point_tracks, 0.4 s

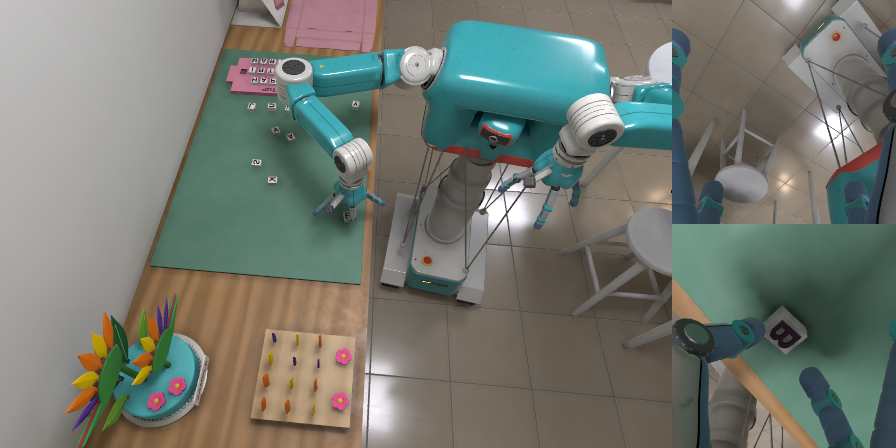R 34 -38 1108, -1 51 86, -17 -85 51, 35, tips 0 -24 123, 90 0 114, 0 24 124, -92 0 112. L 423 -60 871, -2 51 86, -97 -21 10, 126, tips 0 73 123, 73 0 123, 0 -73 123, -73 0 123. Base. Camera 983, 2 -51 -86
0: (349.9, 181.5, 1.005)
1: (349.8, 217.2, 1.094)
2: (346.1, 200.2, 1.122)
3: (0.000, -0.024, 0.123)
4: (0.090, 0.000, 0.114)
5: (0.000, 0.024, 0.124)
6: (-0.092, 0.000, 0.112)
10: (565.4, 157.3, 0.768)
11: (501.7, 187.3, 0.879)
12: (573.1, 201.2, 0.864)
13: (0.000, 0.073, 0.123)
14: (0.073, 0.000, 0.123)
15: (0.000, -0.073, 0.123)
16: (-0.073, 0.000, 0.123)
base: (0.000, 0.000, 0.000)

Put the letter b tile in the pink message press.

0: (348.6, 187.8, 1.025)
1: (348.1, 219.9, 1.118)
2: (345.5, 207.8, 1.138)
3: (0.000, -0.016, 0.123)
4: (0.096, 0.000, 0.109)
5: (0.000, 0.018, 0.124)
6: (-0.096, 0.000, 0.108)
10: (565.3, 157.3, 0.768)
11: (501.6, 187.3, 0.879)
12: (573.0, 201.2, 0.864)
base: (0.000, 0.000, 0.001)
